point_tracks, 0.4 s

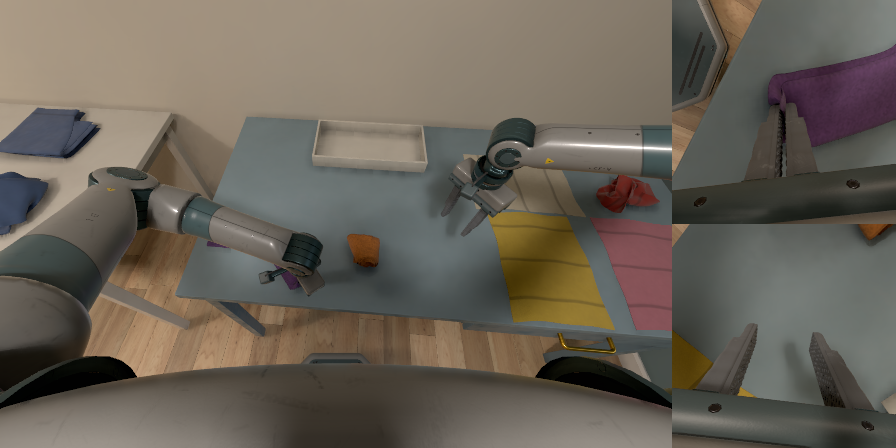R 312 -7 705, 0 52 85, -54 -72 44, 60. L -97 158 782, -11 38 92, -56 -79 26, 5. Base. Head 0 58. Camera 1583, 0 -53 -85
0: (475.7, 191.6, 0.603)
1: (466.9, 231.5, 0.687)
2: (444.1, 209.6, 0.722)
10: (301.3, 268.4, 0.672)
11: (299.1, 274.2, 0.786)
12: (303.7, 281.5, 0.779)
base: (0.000, 0.000, 0.000)
head: (0.000, 1.011)

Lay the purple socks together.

0: (475.7, 191.5, 0.602)
1: (466.9, 231.4, 0.687)
2: (444.1, 209.5, 0.722)
10: (301.3, 268.5, 0.674)
11: (299.1, 274.1, 0.788)
12: (303.5, 281.1, 0.782)
head: (0.002, 1.011)
